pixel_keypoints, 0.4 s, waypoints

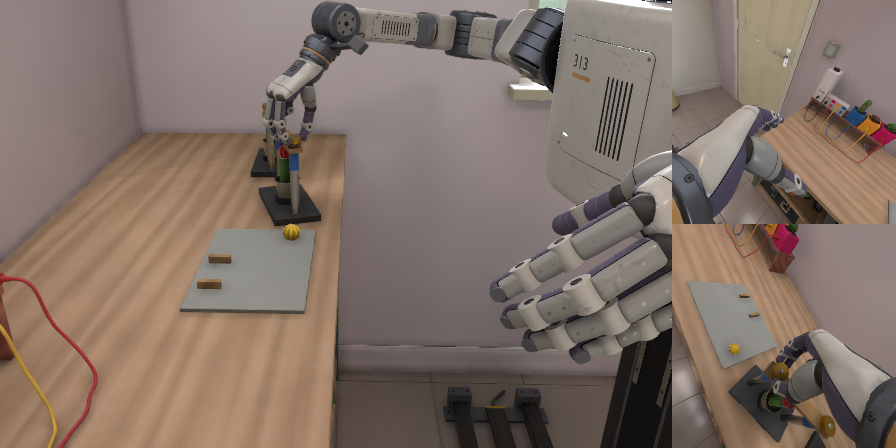R -79 -165 1177, 0 91 42, -84 23 -50, 23, tips 15 28 124, 24 66 125, 6 66 125, -10 40 59, -21 40 54. L 134 20 406, -66 38 65, 54 -36 76, 96, tips 15 12 123, 21 -106 124, 4 -106 125, -13 -107 122, -28 -104 102. Base. Camera 513, 0 -91 -42

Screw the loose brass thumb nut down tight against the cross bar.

R454269500464367488449366512t501506498i499496499m500498499r500501499l500500500 L884424500 B500500500
